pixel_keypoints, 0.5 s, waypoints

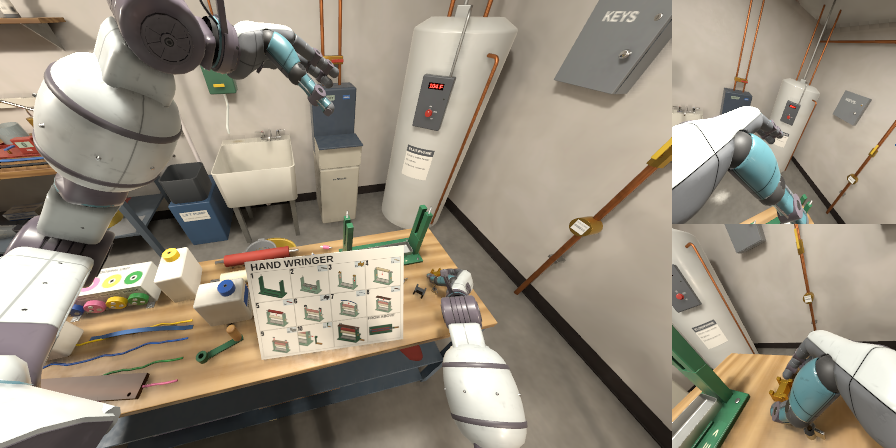R 381 186 830, -23 0 97, 95 -21 23, 27, tips 22 26 153, 22 91 154, 8 55 93. L -17 -256 423, 80 38 45, -3 79 -61, 119, tips 21 14 152, 30 -130 154, 6 -130 154. Base. Camera 728, 0 -72 -69

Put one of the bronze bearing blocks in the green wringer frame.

R627586500598575502604572498t500508499i500493499m500499498 L431224498 B499500500
